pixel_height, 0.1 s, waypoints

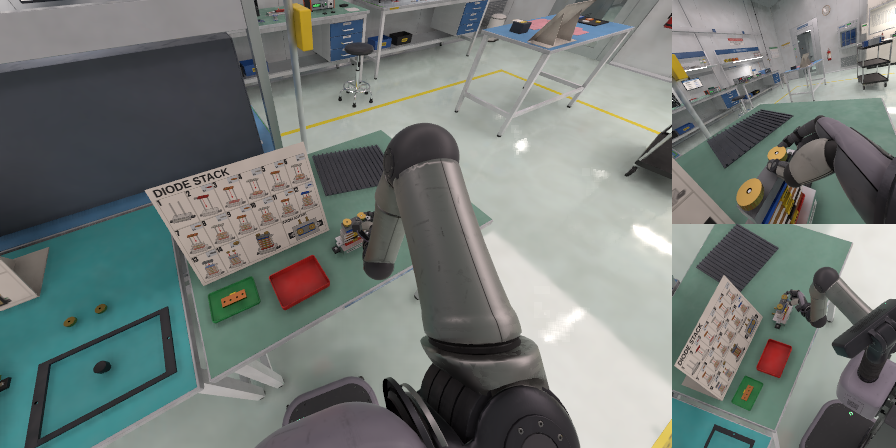R 75 547 453, -54 42 73, 80 -2 60, 7, tips 12 28 103, 12 57 105, 6 37 56, -9 34 50. Base. Head -18 52. Camera 672, 0 79 61, 100 0 0

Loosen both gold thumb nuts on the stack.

R362216124500480499493t508542471i512452465m500501497r500502497 B500500499 E500499
